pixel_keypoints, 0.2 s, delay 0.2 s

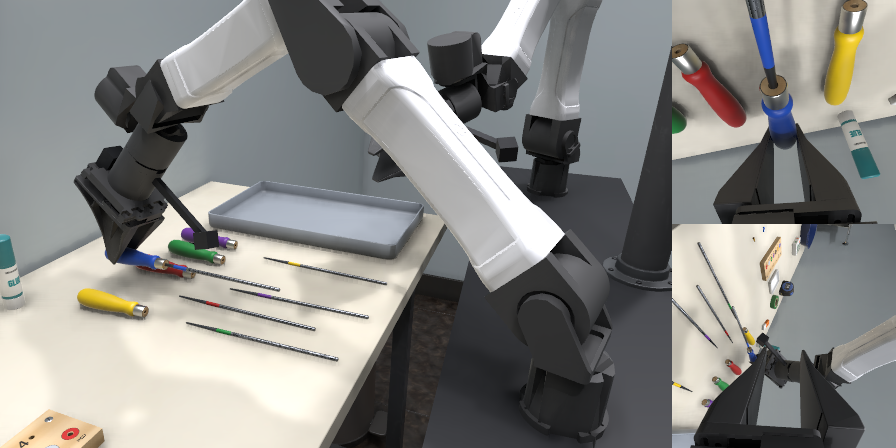R 53 -74 661, -81 44 -39, -17 -81 -56, 34. L -291 40 741, -60 66 45, -39 24 -89, 22. Camera 1176, 1 -92 -39

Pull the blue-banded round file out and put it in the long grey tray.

R614353500545437500540379500 L370405521306503483323507473
